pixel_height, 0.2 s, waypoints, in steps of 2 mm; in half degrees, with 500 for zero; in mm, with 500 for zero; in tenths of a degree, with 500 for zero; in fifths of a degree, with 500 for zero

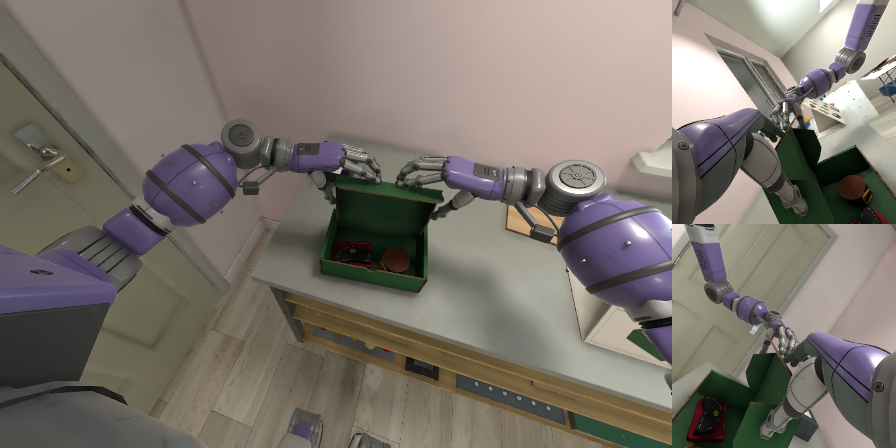R 165 374 344, -57 79 23, -73 -62 29, 93, tips 15 -8 124, 21 100 126, 4 101 126, -13 102 122. L 34 376 370, 61 79 -2, -79 61 3, 95, tips 14 8 124, 21 -102 125, 4 -102 125, -13 -103 121. Base. Head 18 53. Camera 1384, 0 80 60, 100 0 0

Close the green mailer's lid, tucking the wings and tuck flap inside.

R418212495499499500498t501502501i501503499m500500500r500499500 L351202494500500500497t501497501i500502500m500500500r500500501 B500500500
